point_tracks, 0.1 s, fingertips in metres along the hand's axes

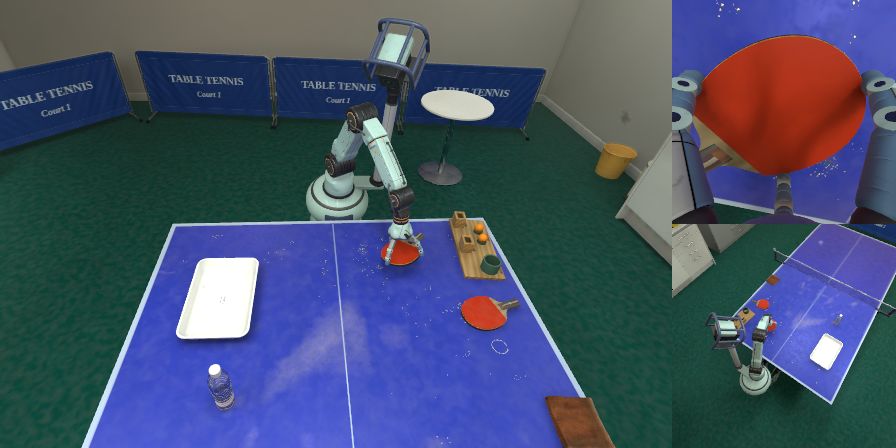R 260 117 1530, 6 85 52, -97 -7 22, 142, tips 0 -86 143, 73 42 145, -73 42 145. Base. Camera 1178, 3 -76 -65
0: (399.5, 226.7, 1.467)
1: (419.0, 253.2, 1.512)
2: (378.9, 249.9, 1.548)
3 thumb: (0.000, -0.086, 0.143)
4 index: (0.073, 0.042, 0.145)
5 middle: (-0.073, 0.042, 0.145)
base: (0.000, 0.000, 0.000)

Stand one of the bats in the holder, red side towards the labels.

0: (397.6, 221.6, 1.447)
1: (419.5, 247.8, 1.484)
2: (379.2, 249.4, 1.512)
3 thumb: (0.000, -0.063, 0.150)
4 index: (0.043, 0.025, 0.152)
5 middle: (-0.042, 0.021, 0.152)
